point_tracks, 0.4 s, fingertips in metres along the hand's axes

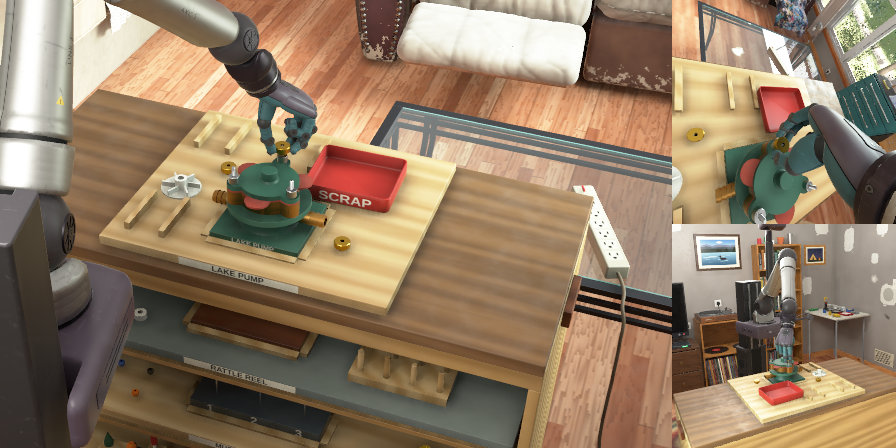R -87 -125 1795, -13 83 54, 85 -19 49, 19, tips 16 30 124, 23 64 125, 7 65 124, -10 40 61, -21 40 55. Camera 1107, 3 -80 -60
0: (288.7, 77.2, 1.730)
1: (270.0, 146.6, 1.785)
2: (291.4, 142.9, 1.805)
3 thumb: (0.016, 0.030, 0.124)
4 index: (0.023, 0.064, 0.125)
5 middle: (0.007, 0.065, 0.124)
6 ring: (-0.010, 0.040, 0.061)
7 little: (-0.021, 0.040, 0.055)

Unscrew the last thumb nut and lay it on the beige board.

0: (283.7, 73.8, 1.733)
1: (278.4, 146.3, 1.784)
2: (283.1, 139.9, 1.804)
3 thumb: (0.016, 0.044, 0.120)
4 index: (0.023, 0.058, 0.123)
5 middle: (0.006, 0.058, 0.122)
6 ring: (-0.010, 0.041, 0.057)
7 little: (-0.021, 0.040, 0.052)
